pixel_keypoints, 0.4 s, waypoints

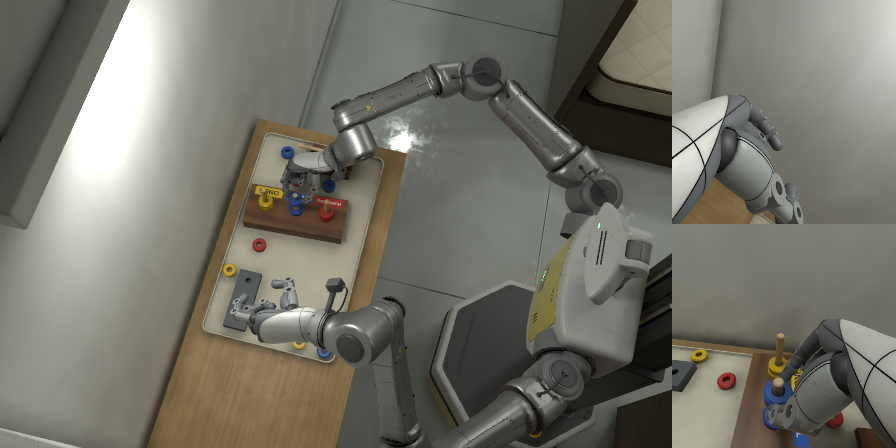R -100 -70 1761, -23 73 64, -90 -41 14, 17, tips 15 28 134, 16 73 135, 7 49 68, -11 47 60. L -137 116 1252, -38 -47 80, 89 -41 18, 27, tips 15 -21 123, 16 -81 124, 7 -47 80, -11 -43 71. Camera 2517, 2 -37 -93

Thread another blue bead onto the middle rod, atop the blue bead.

R468414519464469521456464520t499510498i501490497m500499500r500499500 L444655500436586500410605500t500500500i500499499m500500500r500500499
